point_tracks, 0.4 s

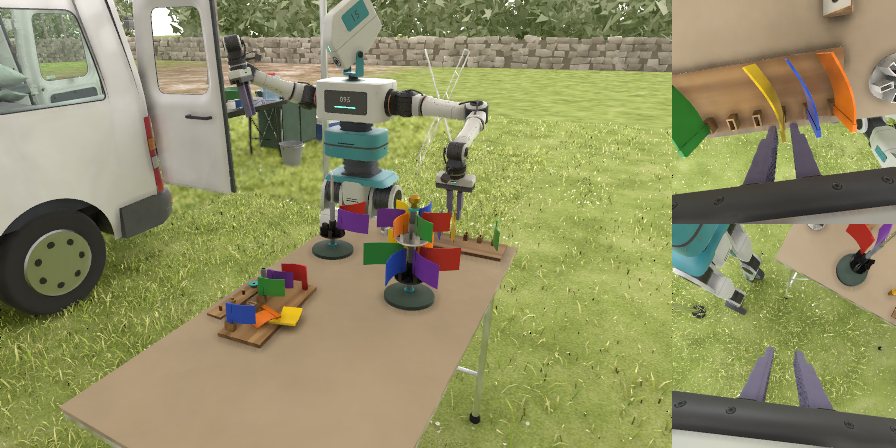R -336 -437 1894, 20 92 34, -17 37 -91, 31. L 435 -31 1775, 10 84 54, -88 -18 45, 20. Base. Camera 1527, -1 -93 -38
0: (241.3, 80.6, 1.853)
1: (251.7, 110.7, 1.917)
2: (247.3, 112.9, 1.870)
10: (454.3, 185.9, 1.710)
11: (447.9, 213.6, 1.784)
12: (458.7, 215.4, 1.766)
base: (0.000, 0.000, 0.000)

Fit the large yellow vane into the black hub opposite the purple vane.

0: (241.3, 80.7, 1.853)
1: (251.7, 110.8, 1.917)
2: (247.3, 112.9, 1.870)
10: (454.4, 186.0, 1.709)
11: (450.6, 214.0, 1.779)
12: (456.0, 215.0, 1.770)
